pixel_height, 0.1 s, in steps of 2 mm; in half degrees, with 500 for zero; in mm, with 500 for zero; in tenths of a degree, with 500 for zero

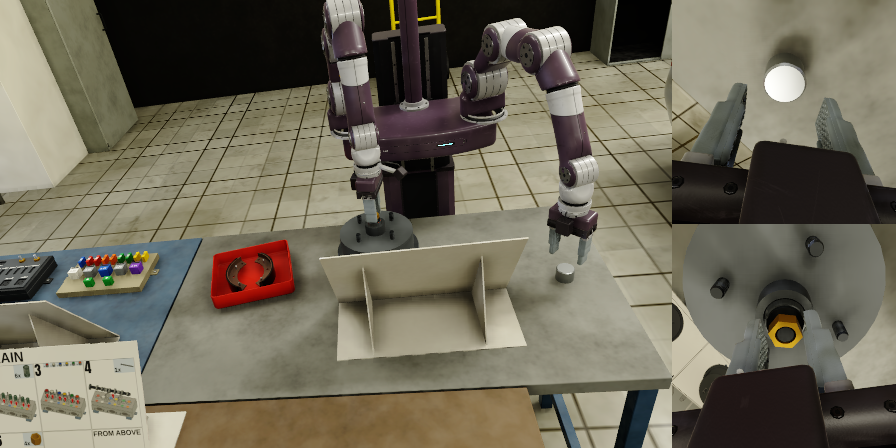R -11 753 1172, 0 100 0, 28 0 96, 33. L 443 834 1017, -1 100 0, -67 0 74, 60. Base. Camera 1773, -8 55 83, 99 15 0

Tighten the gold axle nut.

R373213510500447500500 L567252470 B500500500
